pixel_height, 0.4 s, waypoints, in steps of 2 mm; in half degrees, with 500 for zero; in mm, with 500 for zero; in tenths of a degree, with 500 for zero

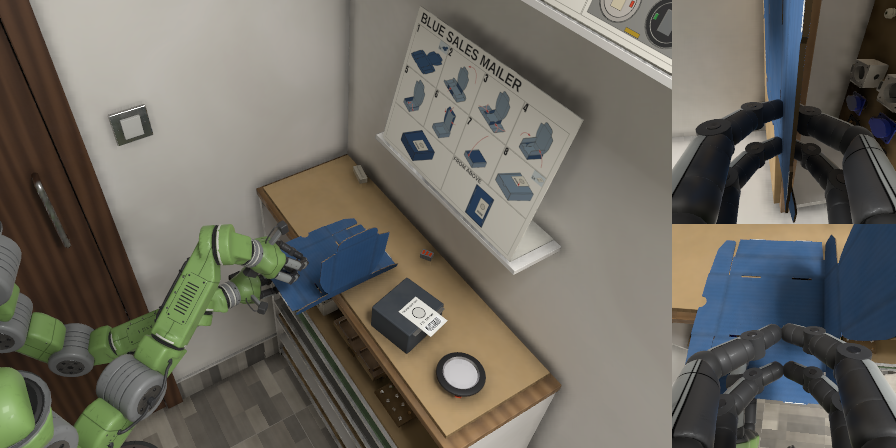R -93 1073 891, 55 73 41, 60 0 -80, 0, tips 19 -9 144, 18 5 146, -18 6 145, -18 -8 145. L -127 1170 959, 76 17 63, -13 98 -11, 0, tips 18 5 145, 18 -6 146, -18 -6 146, -18 5 145. Base. Camera 2050, 0 73 69, 100 0 0

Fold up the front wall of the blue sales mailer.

R298259490498502502500t500513494i500482490m500482490r500518491 L285268440500500500500t500471479i500540468m500540469r500460469 B500500500
